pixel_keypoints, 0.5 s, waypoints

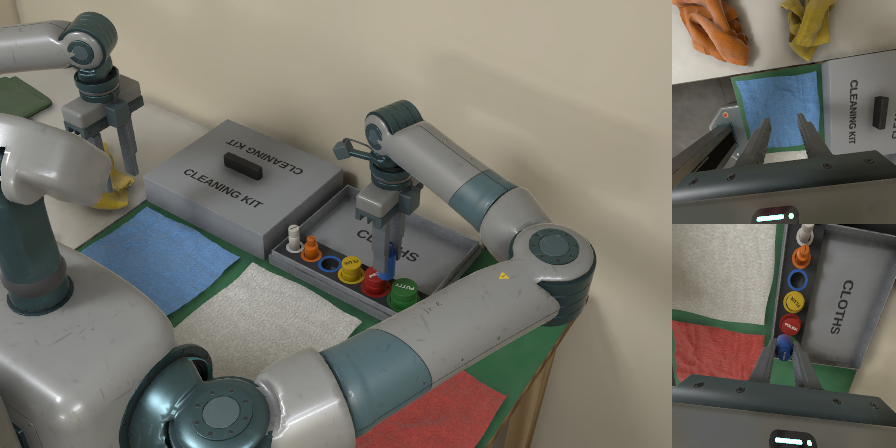R 86 57 1374, 0 77 64, 58 -52 62, 29. L -378 -83 1426, 0 76 65, 58 -53 62, 49. Base. Camera 1048, 0 -76 -65

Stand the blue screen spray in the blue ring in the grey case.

R498429546491519546504501542 L271340500298413500268442500 B500500500
